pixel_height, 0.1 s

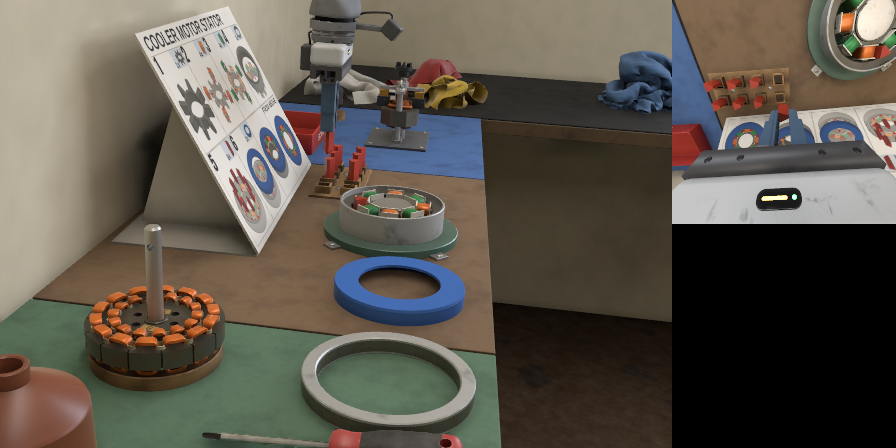R 2 264 1164, 0 100 0, -14 0 -99, 14. Camera 382, 2 34 94, 100 -5 0

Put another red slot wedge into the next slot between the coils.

R331121121500469500494
